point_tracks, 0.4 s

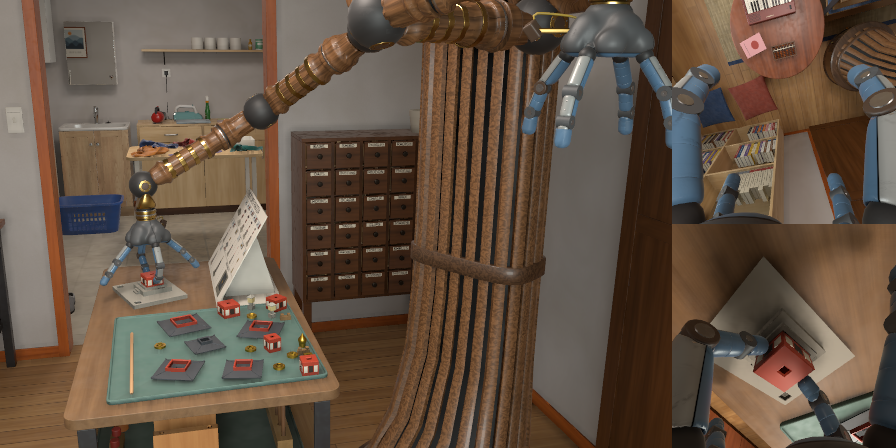R -557 162 2018, 4 98 19, 57 14 -81, 59, tips 0 -39 170, 143 0 160, 0 40 171, -142 0 161. L 392 -141 1003, -1 97 25, -72 -18 67, 195, tips 0 110 179, 110 0 179, 0 -110 179, -110 0 179. Base. Camera 721, 1 -97 -25
0: (147.3, 237.7, 1.995)
1: (146.5, 273.8, 2.050)
2: (155.7, 279.1, 1.986)
3: (0.000, -0.039, 0.170)
4: (0.143, 0.000, 0.160)
5: (0.000, 0.040, 0.171)
6: (-0.142, 0.000, 0.161)
10: (604.3, 46.8, 0.973)
11: (530.2, 123.6, 1.076)
12: (671.3, 135.9, 0.931)
13: (0.000, 0.110, 0.179)
14: (0.110, 0.000, 0.179)
15: (0.000, -0.110, 0.179)
16: (-0.110, 0.000, 0.179)
base: (0.000, 0.000, 0.000)

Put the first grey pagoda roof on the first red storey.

0: (149.7, 229.2, 1.957)
1: (148.5, 266.1, 2.013)
2: (157.7, 271.5, 1.948)
3: (0.000, -0.040, 0.171)
4: (0.145, 0.000, 0.158)
6: (-0.146, 0.000, 0.158)
10: (604.3, 46.6, 0.973)
11: (530.3, 123.4, 1.076)
12: (671.4, 135.7, 0.931)
